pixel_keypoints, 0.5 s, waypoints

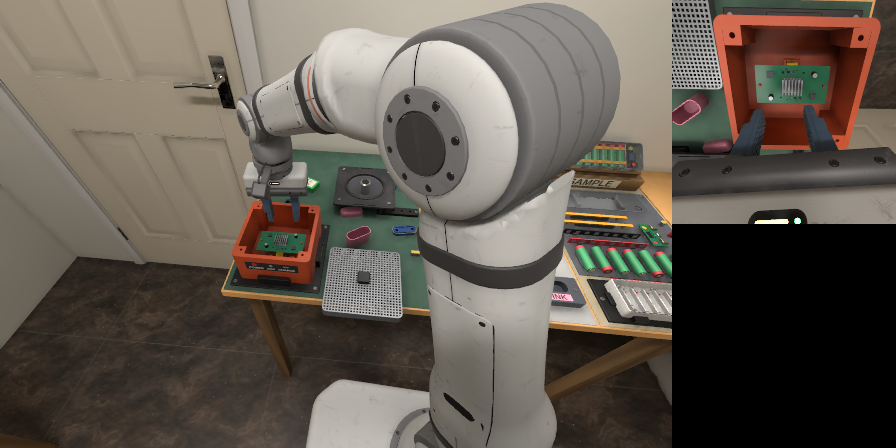R -110 -19 638, 0 67 75, -100 0 0, 42. Base. Head 8 48. Camera 579, 0 -67 -74

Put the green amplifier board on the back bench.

R432433503456500499426497506 B500500500
